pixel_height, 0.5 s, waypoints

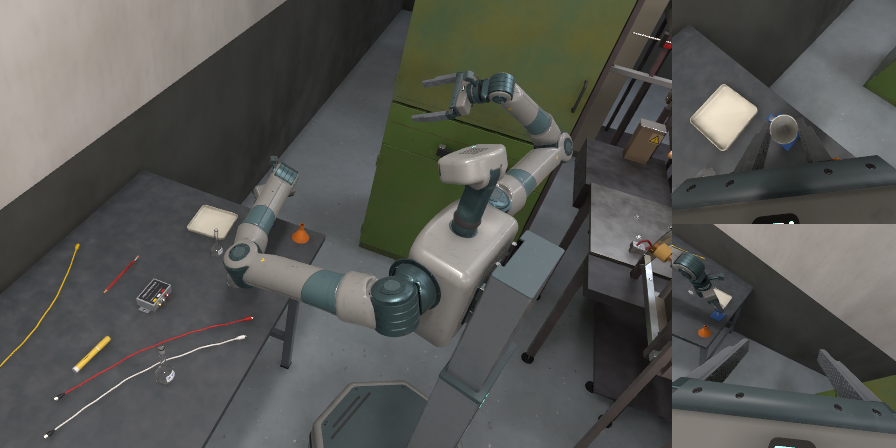R 389 834 1549, -72 52 46, 24 -43 87, 128. L -78 1243 1437, -24 86 44, 88 0 48, 48. Base. Camera 1335, 9 67 74, 99 -14 0

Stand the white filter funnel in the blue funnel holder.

R421100500500500500500 L263205091500500500528 B500500500
